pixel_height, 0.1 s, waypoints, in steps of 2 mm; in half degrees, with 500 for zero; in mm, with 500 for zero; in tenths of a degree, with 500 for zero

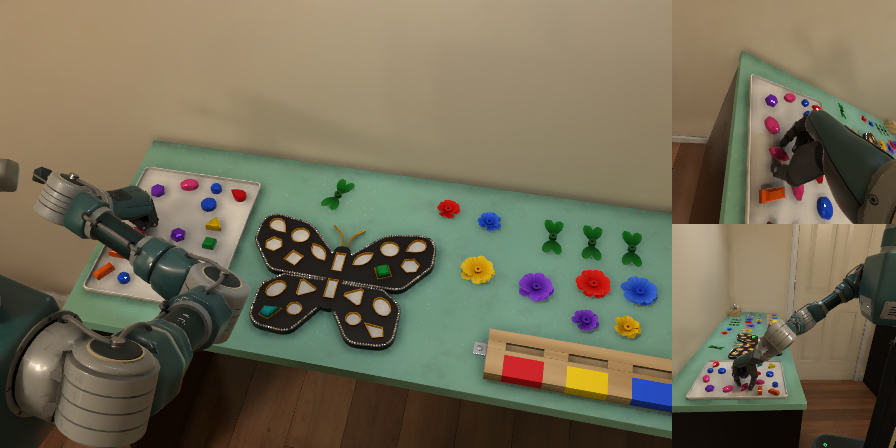R -419 1167 999, 4 100 3, 67 -4 75, 16, tips 15 25 125, 15 68 126, 6 43 74, -10 40 66, -21 39 59. Base. Camera 1967, -3 76 65, 100 4 0

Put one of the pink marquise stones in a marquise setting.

R137229399500500500492t500506500i500495500m500500500r500501498l501500500 B500500500
